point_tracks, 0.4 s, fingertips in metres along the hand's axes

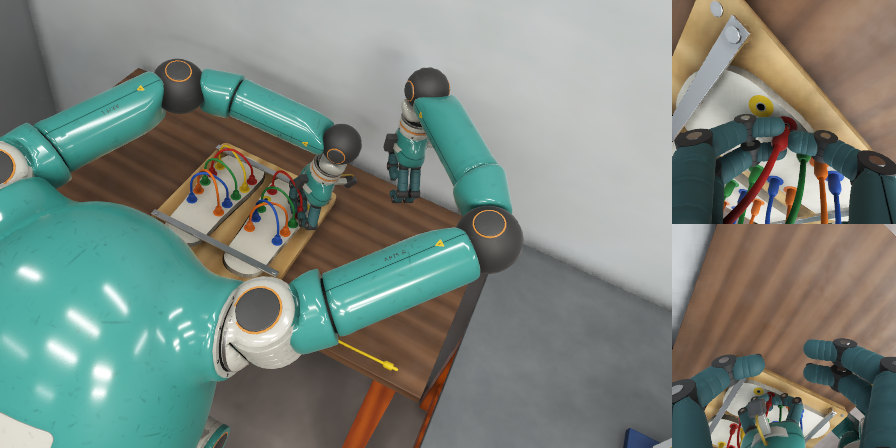R 116 -71 1156, -15 65 75, 15 76 -63, 32, tips 0 -25 129, 12 24 131, -12 24 131. L -78 -20 1232, -38 52 77, 25 85 -45, 0, tips 0 11 128, 12 -8 130, -12 -5 130. Base. Camera 1752, 15 -63 -76
0: (409.5, 140.5, 1.066)
1: (391.8, 177.3, 1.172)
2: (397.5, 196.5, 1.140)
3 thumb: (0.000, -0.025, 0.129)
4 index: (0.012, 0.024, 0.131)
5 middle: (-0.012, 0.024, 0.131)
10: (317.8, 180.1, 1.140)
11: (298.4, 217.3, 1.228)
12: (296.3, 209.2, 1.237)
13 thumb: (0.000, 0.011, 0.128)
14 index: (0.012, -0.008, 0.130)
15 middle: (-0.012, -0.005, 0.130)
base: (0.000, 0.000, 0.000)

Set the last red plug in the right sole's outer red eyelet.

0: (409.4, 140.4, 1.066)
1: (391.6, 177.1, 1.172)
2: (397.4, 196.5, 1.139)
10: (317.5, 181.9, 1.144)
11: (298.3, 218.9, 1.231)
12: (296.1, 210.7, 1.240)
13 thumb: (0.000, 0.006, 0.125)
14 index: (0.012, -0.001, 0.126)
15 middle: (-0.012, 0.000, 0.127)
